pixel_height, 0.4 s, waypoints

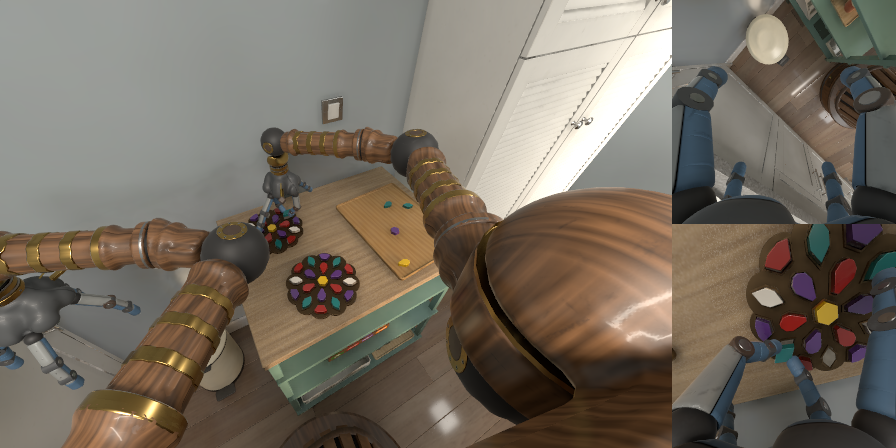R -185 675 715, -1 100 0, -82 0 57, 18, tips 0 -18 179, 139 0 163, 0 19 179, -139 0 163. L -579 594 224, 0 100 0, 85 0 53, 195, tips 0 110 179, 110 0 179, 0 -110 179, -110 0 179. Base. Head -32 46. Camera 714, 0 72 69, 100 0 0

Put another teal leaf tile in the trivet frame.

R286211033500500500485t500503499i500500500m500497499r500500500 L077333120
